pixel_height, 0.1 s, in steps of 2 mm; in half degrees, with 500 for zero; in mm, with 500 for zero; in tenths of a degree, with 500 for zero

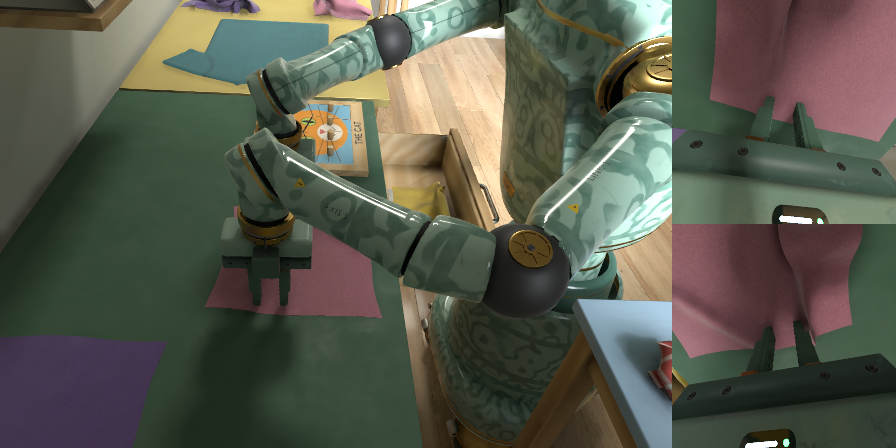R -65 534 668, 1 100 0, -100 1 -2, 25. L -64 534 469, 0 100 -1, 100 0 3, 26. Base. Camera 1307, 3 65 76, 100 -5 0

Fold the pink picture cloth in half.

R279206386500500500501 L268295386500500500501 B500500500
